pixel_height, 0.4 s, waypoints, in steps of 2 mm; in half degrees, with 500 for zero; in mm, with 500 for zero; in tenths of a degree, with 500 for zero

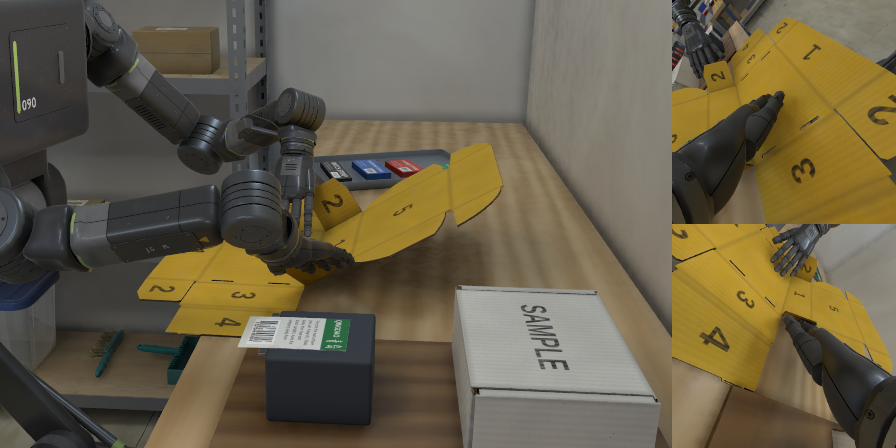R -37 463 1000, 25 97 4, 21 -10 97, 29, tips 56 104 74, 26 143 98, 4 153 102, -18 145 97, -40 123 85. L -87 484 1392, 3 100 9, 15 -9 98, 30, tips 55 -104 74, 27 -144 97, 4 -155 100, -18 -143 100, -40 -123 85. Base. Camera 1302, 0 32 95, 100 -1 0

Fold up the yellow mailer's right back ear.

R314294419505494486499t500500500i501501498m500499501r500499501l500501499 L284237404509500501485t501500500i500500500m499520518r500497495l500500500 B500500500
